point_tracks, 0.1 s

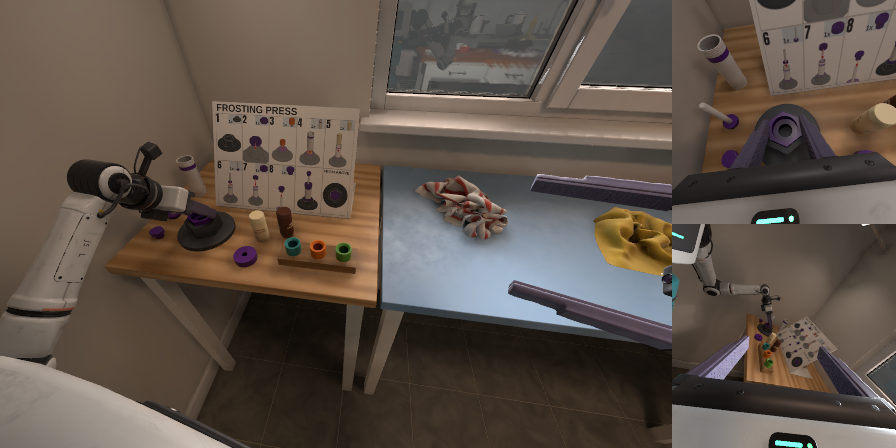R 229 11 290, -85 -24 48, 41 -86 29, 128. L -359 -32 664, 8 15 98, 99 9 -10, 55. Base. Camera 499, 0 -73 -68
0: (693.0, 266.6, 0.232)
1: (521.7, 293.7, 0.268)
2: (544.8, 180.5, 0.311)
10: (164.6, 200.1, 0.546)
11: (212.2, 212.3, 0.660)
12: (185.6, 209.9, 0.668)
base: (0.000, 0.000, 0.000)

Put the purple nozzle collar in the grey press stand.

0: (692.7, 266.4, 0.233)
1: (521.5, 293.5, 0.268)
2: (544.6, 180.5, 0.311)
10: (164.8, 200.4, 0.547)
11: (215.4, 212.8, 0.660)
12: (182.7, 209.9, 0.669)
